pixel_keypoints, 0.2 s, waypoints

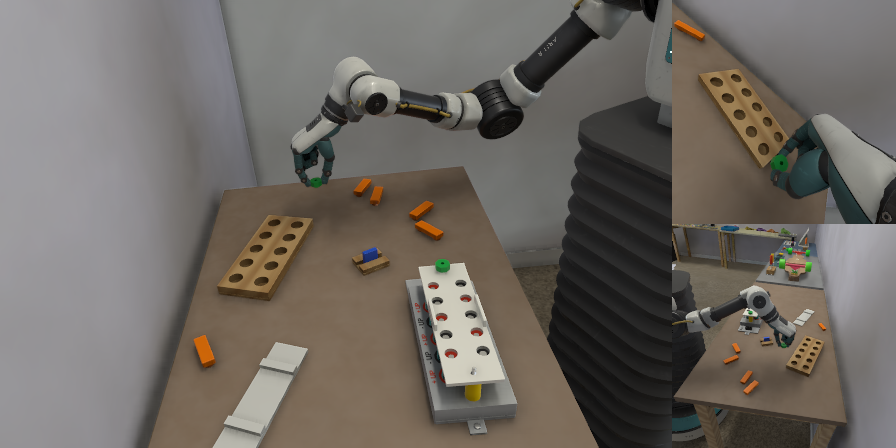R -43 -93 1138, 11 83 55, -99 15 -4, 9, tips 15 30 124, 15 63 126, 7 45 63, -10 42 56, -22 41 51. Base. Camera 667, -10 -83 -55

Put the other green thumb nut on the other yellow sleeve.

R471354500483432500474434500t502517495i503483494m500500500r500500500l500500500 B491502541
